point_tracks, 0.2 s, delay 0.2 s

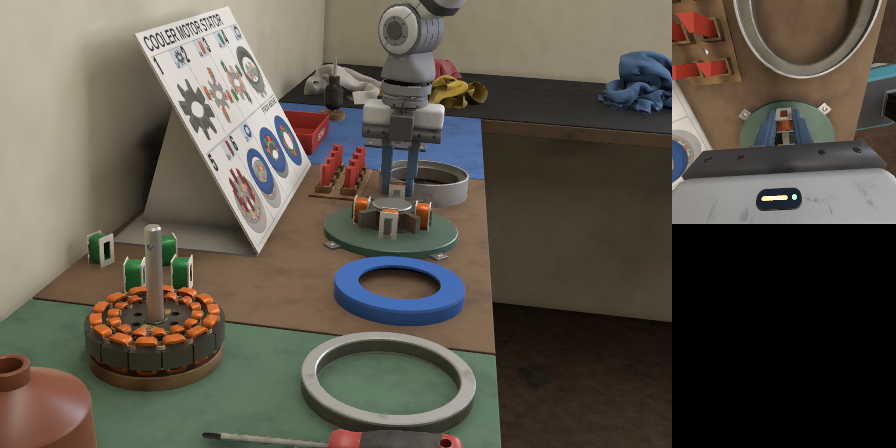R 90 -55 1136, -5 94 34, 99 10 -13, 22. Camera 382, 5 -94 -34
0: (403.7, 103.6, 1.095)
1: (382.5, 183.8, 1.139)
2: (411.3, 186.5, 1.133)

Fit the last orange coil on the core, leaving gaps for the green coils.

0: (402.7, 107.2, 1.092)
1: (384.6, 187.7, 1.136)
2: (407.3, 190.0, 1.131)
